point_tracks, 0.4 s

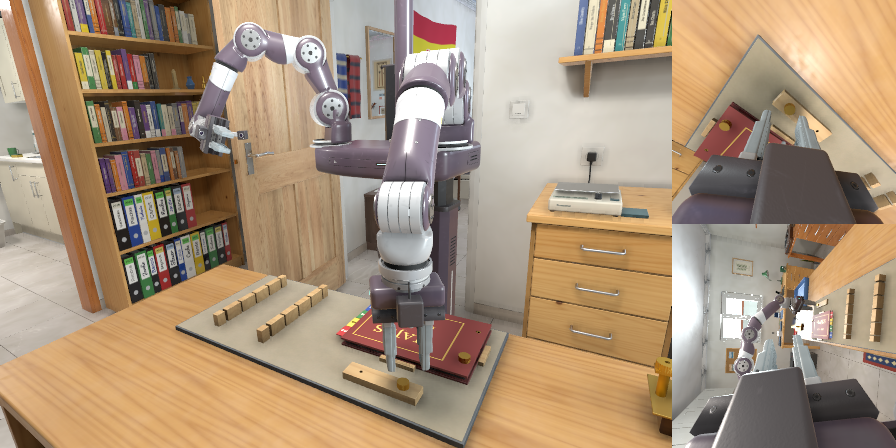R -268 -197 941, 51 35 -79, -28 93 23, 26. L 102 192 559, 7 95 30, -100 6 5, 36. Base. Camera 415, -6 -96 -29
0: (211.2, 133.1, 1.036)
1: (226.1, 131.7, 0.936)
2: (221.9, 150.6, 0.946)
10: (404.6, 280.9, 0.523)
11: (386.5, 357.9, 0.560)
12: (426.2, 356.0, 0.557)
base: (0.000, 0.000, 0.000)

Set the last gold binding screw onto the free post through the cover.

0: (211.4, 133.0, 1.036)
1: (226.3, 131.6, 0.936)
2: (222.2, 150.5, 0.947)
10: (399.5, 285.4, 0.521)
11: (381.3, 363.7, 0.555)
12: (420.4, 359.7, 0.558)
